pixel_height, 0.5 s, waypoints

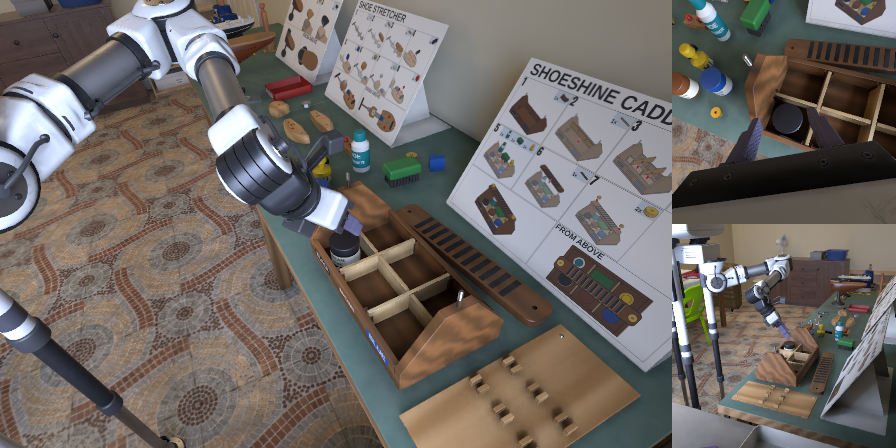R -36 399 464, 33 81 49, 83 0 -56, 63. Base. Camera 514, -6 66 75, 100 9 0

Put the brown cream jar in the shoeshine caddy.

R317175174498501502515 B500500500
